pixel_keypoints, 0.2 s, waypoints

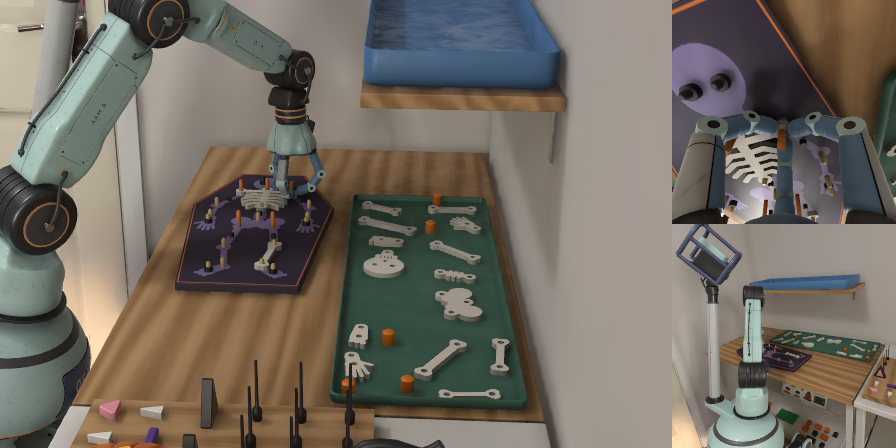R -83 -56 2024, 2 93 35, 64 26 -72, 15, tips 0 -17 132, 12 7 131, -13 9 131. Base. Camera 745, 1 -92 -38

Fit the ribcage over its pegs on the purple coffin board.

R455367500452454499461458501t500499500i501500500m499500500 B500500500
